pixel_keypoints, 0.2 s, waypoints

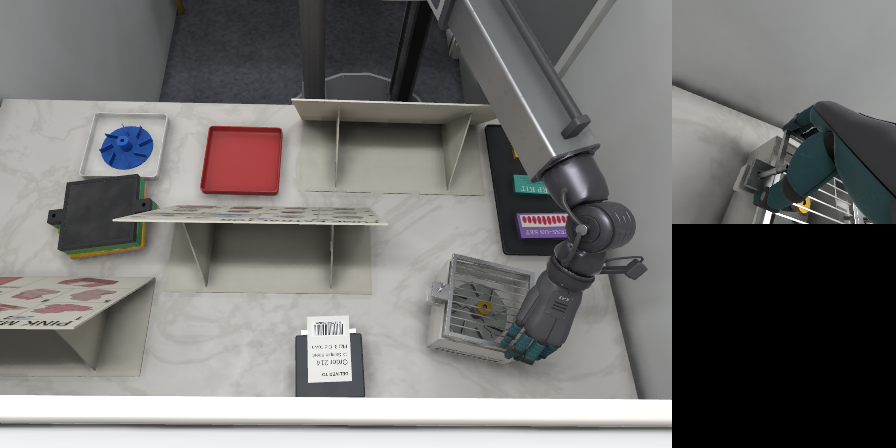R 331 181 769, -5 39 92, -35 86 -38, 84, tips 17 -3 123, 21 95 122, 4 96 123, -12 100 119, -28 89 104. Base. Camera 902, 3 -40 -92

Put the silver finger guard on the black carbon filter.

R730637499697622495688696502t502568478i499461499m500475497r501489502l500501500 B500500500
